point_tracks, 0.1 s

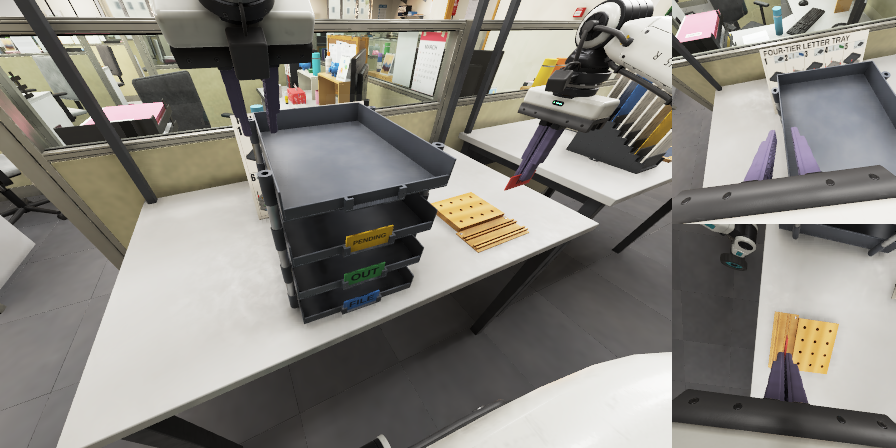R 433 -116 529, 3 74 67, -38 -61 69, 2. L -118 -153 351, -20 25 95, 94 -23 26, 28. Base. Head -21 41. Camera 457, 0 -75 -66
0: (555.2, 118.1, 0.449)
1: (527.6, 174.8, 0.522)
2: (518.6, 170.5, 0.537)
10: (244.3, 45.7, 0.237)
11: (273.7, 120.8, 0.357)
12: (241.6, 124.5, 0.345)
base: (0.000, 0.000, 0.000)
head: (-0.368, 0.716)

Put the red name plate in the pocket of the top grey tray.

0: (565.7, 86.6, 0.400)
1: (534.1, 154.1, 0.473)
2: (524.6, 150.3, 0.487)
10: (240.4, 31.2, 0.225)
11: (272.2, 113.9, 0.345)
12: (238.9, 117.5, 0.332)
head: (-0.370, 0.717)
